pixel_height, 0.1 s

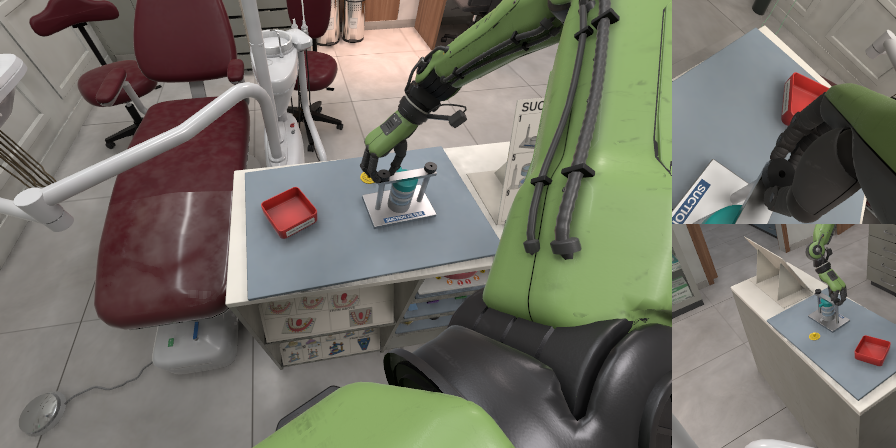R 110 477 489, 8 100 3, -95 9 -30, 20, tips 15 30 124, 24 66 125, 6 64 125, -10 41 59. Base. Camera 628, 0 81 59, 100 0 0

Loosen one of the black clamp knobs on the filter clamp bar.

R383173150502463498485t501509498i499493499m500497498r500501499 B500500500
